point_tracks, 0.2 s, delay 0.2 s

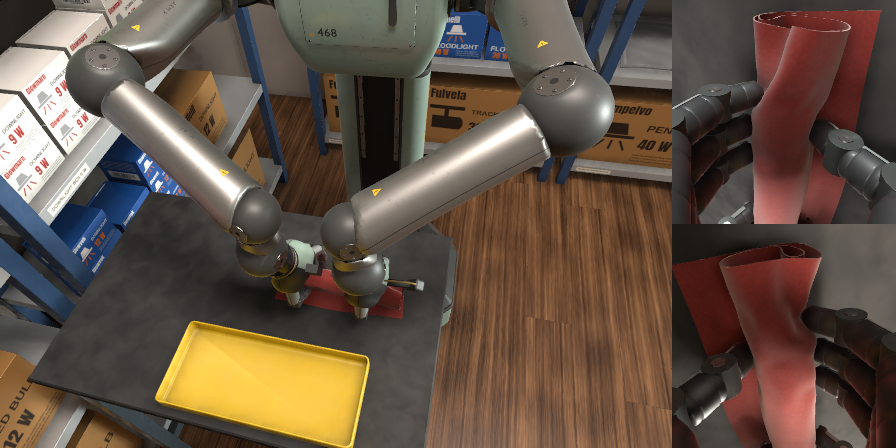R -54 101 899, 24 27 93, 20 -95 22, 34, tips 0 -27 144, 23 20 145, 0 24 146, -23 25 147. L 61 120 872, 13 25 96, -21 95 -22, 33, tips 0 25 144, 23 -21 146, 0 -26 146, -23 -25 146. Base. Camera 796, -8 -61 -79
0: (286.4, 264.0, 0.787)
1: (304.0, 289.0, 0.893)
2: (310.0, 261.9, 0.905)
3: (0.000, -0.027, 0.144)
4: (0.023, 0.020, 0.145)
5: (0.000, 0.024, 0.146)
6: (-0.023, 0.025, 0.147)
10: (362.9, 278.0, 0.757)
11: (364.5, 300.4, 0.867)
12: (370.0, 272.9, 0.878)
13: (0.000, 0.025, 0.144)
14: (0.023, -0.021, 0.146)
15: (0.000, -0.026, 0.146)
16: (-0.023, -0.025, 0.146)
base: (0.000, 0.000, 0.000)

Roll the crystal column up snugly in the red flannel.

0: (285.6, 268.2, 0.785)
1: (305.0, 285.4, 0.896)
2: (309.3, 265.7, 0.902)
3: (0.000, 0.005, 0.130)
4: (0.023, 0.007, 0.141)
5: (0.000, 0.007, 0.141)
6: (-0.023, 0.006, 0.141)
10: (361.9, 281.3, 0.756)
11: (364.7, 296.4, 0.869)
12: (368.5, 276.5, 0.876)
13: (0.000, -0.006, 0.130)
14: (0.023, -0.008, 0.141)
15: (0.000, -0.007, 0.141)
16: (-0.023, -0.007, 0.140)
